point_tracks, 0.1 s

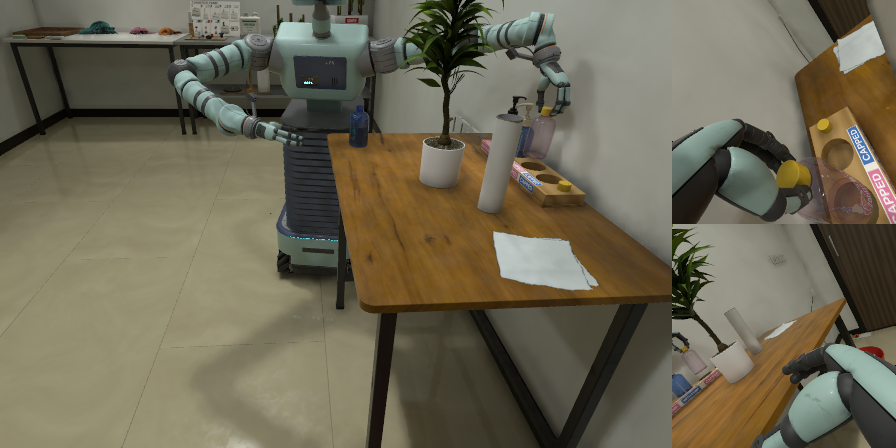R -111 -253 1200, 94 7 34, 27 48 -83, 81, tips 13 -7 104, 18 86 105, 3 85 105. L 535 -288 1065, -2 87 50, -45 -45 77, 22, tips 17 -24 104, 19 -59 105, 5 -57 105. Base. Camera 1180, 2 -87 -49
0: (253.6, 127.9, 1.159)
1: (292.6, 128.8, 1.242)
2: (299.4, 139.6, 1.158)
3: (0.013, -0.007, 0.104)
4: (0.018, 0.086, 0.105)
5: (0.003, 0.085, 0.105)
10: (560.6, 58.5, 1.005)
11: (540.2, 107.0, 1.081)
12: (554.0, 111.0, 1.049)
13: (0.017, -0.024, 0.104)
14: (0.019, -0.059, 0.105)
15: (0.005, -0.057, 0.105)
base: (0.000, 0.000, 0.000)

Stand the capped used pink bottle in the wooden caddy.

0: (253.5, 127.9, 1.159)
1: (292.5, 128.8, 1.242)
2: (299.3, 139.6, 1.159)
3: (0.012, -0.008, 0.104)
10: (560.8, 62.7, 1.010)
11: (542.9, 111.4, 1.080)
12: (551.6, 114.0, 1.059)
13: (0.017, -0.035, 0.100)
14: (0.019, -0.052, 0.104)
15: (0.005, -0.051, 0.103)
